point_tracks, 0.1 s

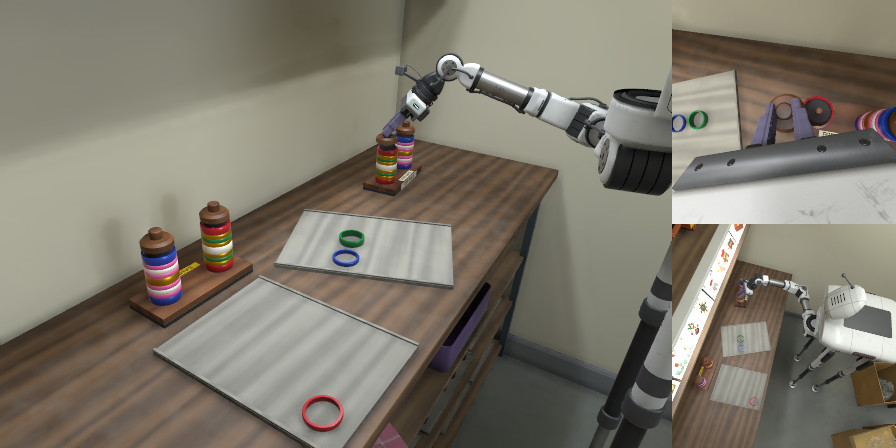R 139 -253 1326, -65 62 43, 14 -46 88, 22. Base. Camera 588, 3 -88 -47
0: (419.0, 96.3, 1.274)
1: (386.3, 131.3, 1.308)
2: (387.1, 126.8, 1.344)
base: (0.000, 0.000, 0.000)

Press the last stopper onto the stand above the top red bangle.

0: (419.8, 93.8, 1.303)
1: (387.9, 127.5, 1.342)
2: (388.5, 124.2, 1.369)
